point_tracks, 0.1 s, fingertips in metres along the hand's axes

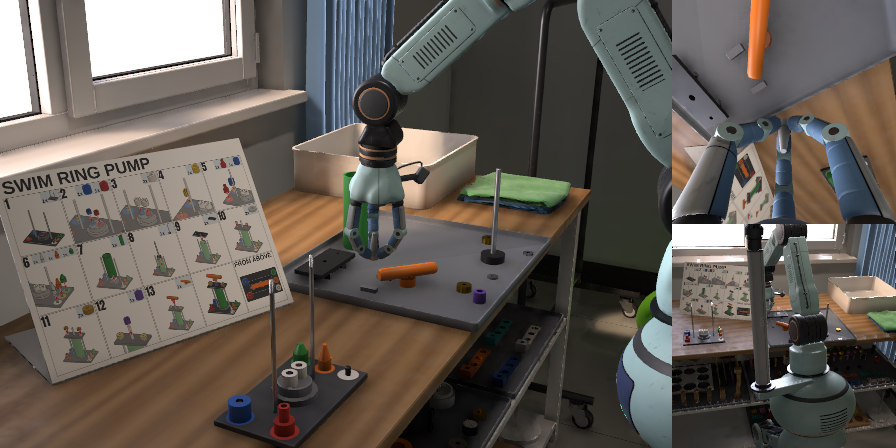R 63 41 1304, -2 93 37, 2 37 -93, 10, tips 0 -13 145, 11 6 146, -12 7 146. Base. Camera 565, 0 -95 -32
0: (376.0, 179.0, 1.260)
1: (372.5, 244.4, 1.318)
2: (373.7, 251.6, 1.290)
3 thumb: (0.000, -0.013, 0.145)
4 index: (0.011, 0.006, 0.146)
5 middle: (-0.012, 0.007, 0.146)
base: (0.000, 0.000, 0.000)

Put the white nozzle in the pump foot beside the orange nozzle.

0: (370.7, 185.1, 1.208)
1: (367.2, 254.5, 1.260)
2: (368.3, 259.5, 1.242)
3 thumb: (0.000, -0.004, 0.142)
4 index: (-0.001, 0.001, 0.140)
5 middle: (0.000, 0.000, 0.139)
